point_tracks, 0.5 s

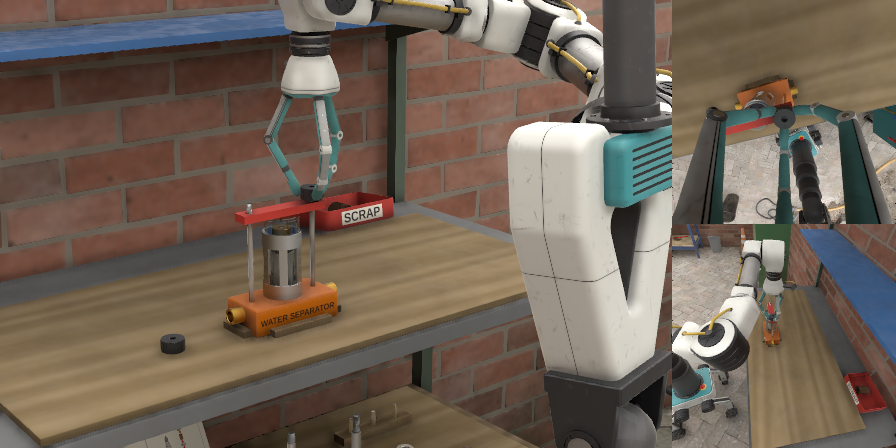R -37 -52 1679, 0 96 28, 99 4 -14, 27, tips 0 -20 198, 18 10 199, -17 10 199. Base. Camera 637, -1 -96 -29
0: (309.7, 109.4, 1.646)
1: (294.9, 187.9, 1.683)
2: (325.9, 189.1, 1.676)
3: (0.000, -0.020, 0.198)
4: (0.018, 0.010, 0.199)
5: (-0.017, 0.010, 0.199)
base: (0.000, 0.000, 0.000)

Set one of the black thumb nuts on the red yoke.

0: (309.4, 110.5, 1.647)
1: (304.5, 187.3, 1.693)
2: (316.7, 191.7, 1.668)
3: (0.000, -0.005, 0.194)
4: (-0.002, -0.002, 0.191)
5: (0.003, -0.001, 0.191)
